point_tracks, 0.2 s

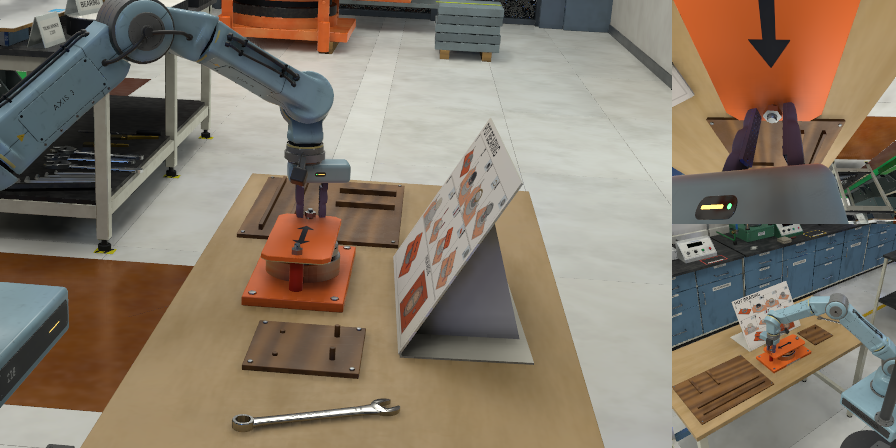R -57 -24 1907, -3 95 30, -99 1 -15, 27. Base. Camera 641, 4 -95 -30
0: (304.2, 141.5, 1.871)
1: (315.8, 208.9, 1.911)
2: (288.9, 209.1, 1.904)
base: (0.000, 0.000, 0.000)

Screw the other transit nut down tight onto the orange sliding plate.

0: (306.0, 142.7, 1.866)
1: (315.0, 208.3, 1.916)
2: (292.5, 212.1, 1.890)
